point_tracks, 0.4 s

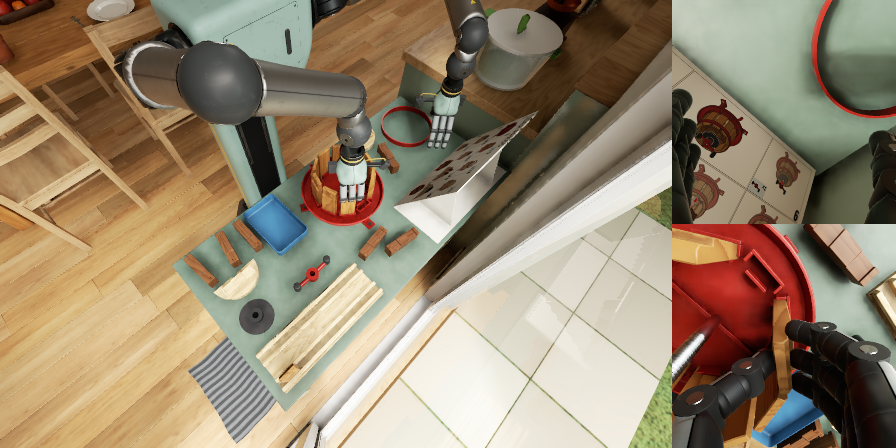R 37 -89 870, -1 50 87, 13 86 -49, 7, tips 0 -14 145, 23 10 147, 0 11 146, -23 11 147. L 337 -329 1044, -1 45 89, 6 -89 45, 126, tips 0 76 145, 23 -74 147, 0 -74 147, -23 -74 147. Base. Camera 912, 2 -45 -89
0: (350.2, 163.4, 0.766)
1: (347.3, 187.7, 0.877)
2: (348.8, 195.4, 0.863)
3: (0.000, -0.014, 0.145)
4: (0.023, 0.010, 0.147)
5: (0.000, 0.011, 0.146)
6: (-0.023, 0.011, 0.147)
10: (446.0, 97.4, 0.936)
11: (432.5, 110.5, 1.076)
12: (436.1, 142.8, 1.011)
13: (0.000, 0.076, 0.145)
14: (0.023, -0.074, 0.147)
15: (0.000, -0.074, 0.147)
16: (-0.023, -0.074, 0.147)
base: (0.000, 0.000, 0.000)

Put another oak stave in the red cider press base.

0: (349.2, 166.2, 0.774)
1: (347.0, 190.8, 0.884)
2: (348.1, 196.5, 0.874)
3: (0.000, -0.005, 0.142)
4: (0.023, 0.005, 0.146)
5: (0.000, 0.007, 0.145)
6: (-0.023, 0.007, 0.145)
10: (446.1, 97.4, 0.937)
11: (432.5, 110.5, 1.077)
12: (436.1, 142.8, 1.011)
